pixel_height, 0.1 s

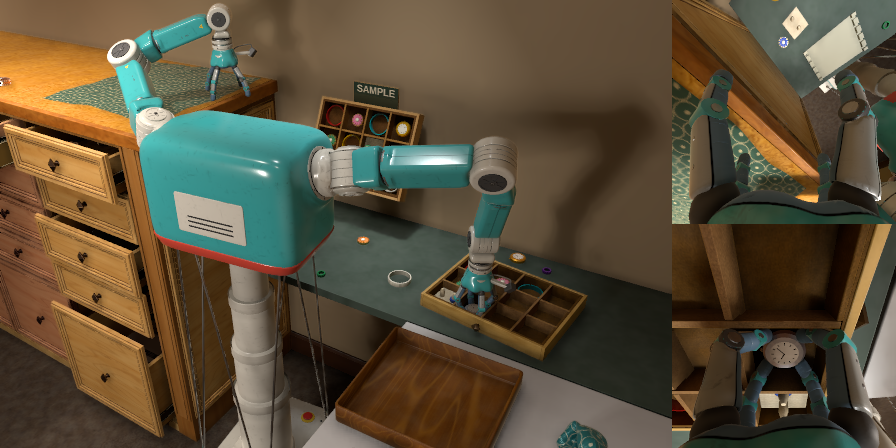R 347 998 1271, -1 100 0, -100 -1 -9, 41, tips 0 -26 123, 27 0 123, 0 28 123, -27 0 123. L -340 560 1795, 0 100 0, 90 0 -43, 126, tips 0 73 123, 73 0 123, 0 -73 123, -73 0 123. Base. Camera 1021, -1 50 87, 100 2 0

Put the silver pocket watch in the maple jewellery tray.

R474307023500500500501t500499500i501500500m500502500r498500500 L226089461 B500500500
